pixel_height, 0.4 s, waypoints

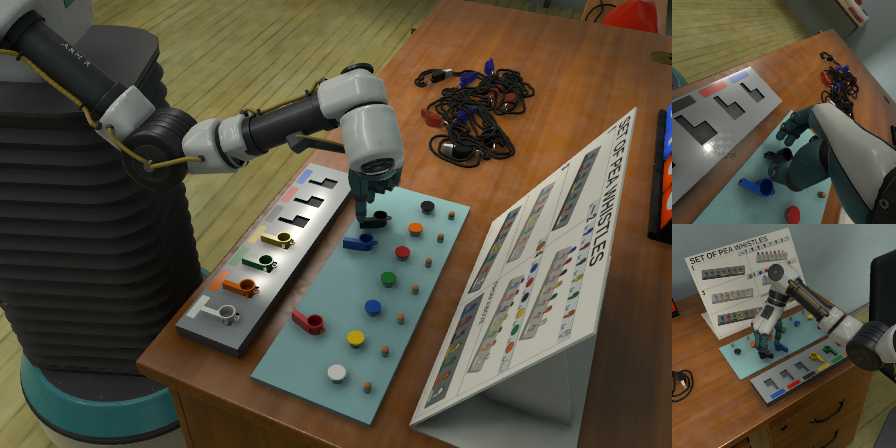R 46 641 774, -2 100 1, 16 0 99, 33, tips 15 23 124, 24 71 125, 6 71 126, -10 40 65, -21 39 59. Camera 701, 0 66 75, 100 0 0

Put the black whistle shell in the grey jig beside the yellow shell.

R380204049499495498501t500500500i500500500m500501500r500500501l500500499
